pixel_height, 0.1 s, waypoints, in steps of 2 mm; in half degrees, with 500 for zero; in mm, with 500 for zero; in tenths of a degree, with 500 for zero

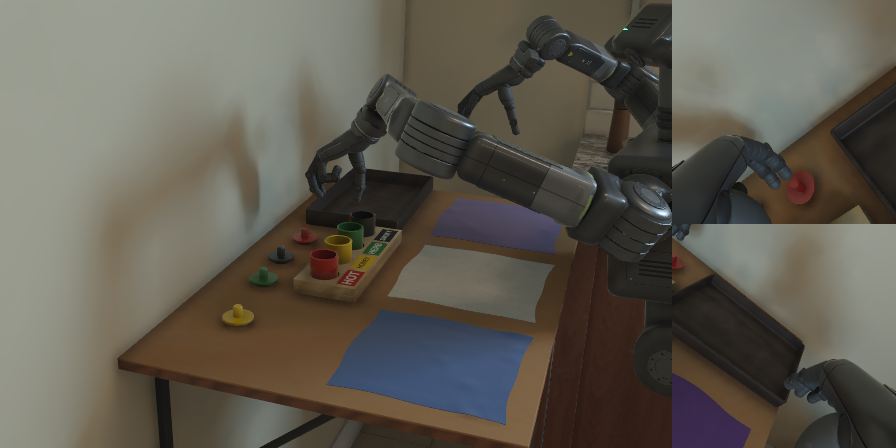R 336 449 1749, 0 100 0, -94 0 34, 96, tips 15 -12 123, 21 106 124, 4 106 125, -13 107 122, -28 104 102. L 12 524 1520, 1 100 0, 94 -1 -34, 58, tips 15 -10 125, 24 -84 126, 7 -83 126, -10 -40 65, -21 -39 59. Base. Camera 1531, 0 36 93, 100 -1 0

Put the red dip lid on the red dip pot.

R487126542500501500500 L311190503500500500490t500496500i500507500m500505500r500500501l500500500
